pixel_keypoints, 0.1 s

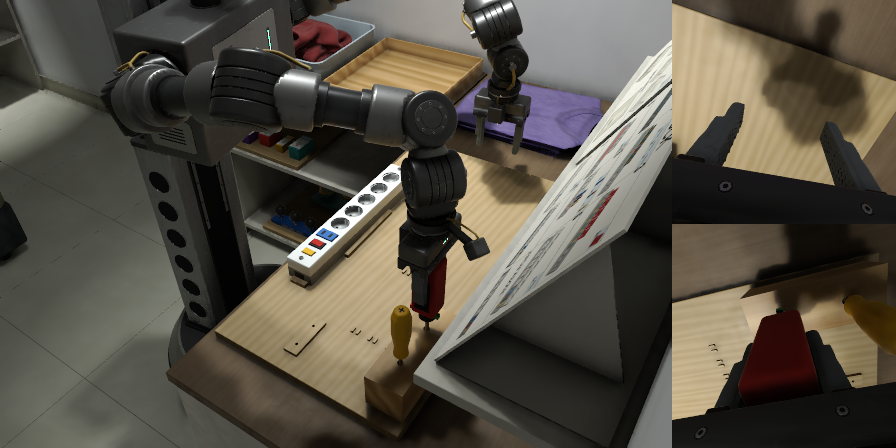R 145 98 984, 6 77 64, -58 55 -60, 42. L 365 -181 1410, 7 77 64, 85 28 -44, 72. Base. Camera 1659, -7 -77 -64

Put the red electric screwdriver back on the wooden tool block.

R593504500598576497582607503 L665308500 B500500500
